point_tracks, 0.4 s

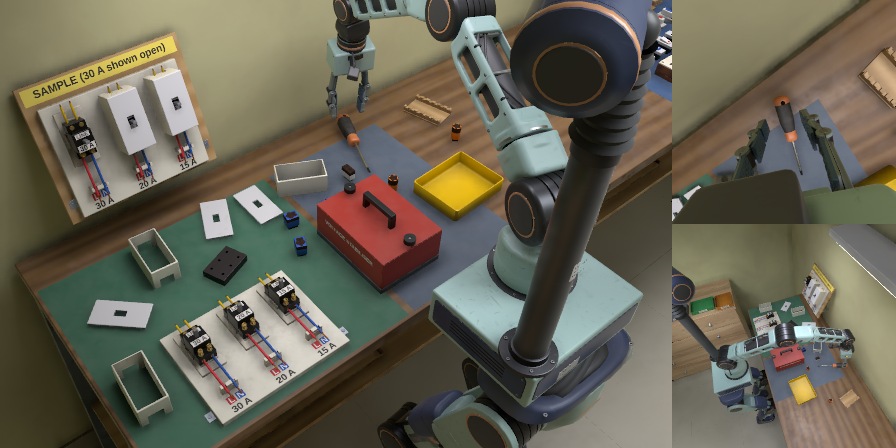R 26 -280 1732, -4 62 79, 95 -22 22, 56. Base. Camera 1920, 1 -70 -71
0: (348.9, 64.9, 1.637)
1: (330.8, 107.7, 1.723)
2: (361.3, 101.7, 1.740)
base: (0.000, 0.000, 0.000)

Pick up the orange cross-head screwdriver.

0: (349.1, 78.0, 1.662)
1: (331.3, 119.5, 1.748)
2: (361.4, 113.5, 1.764)
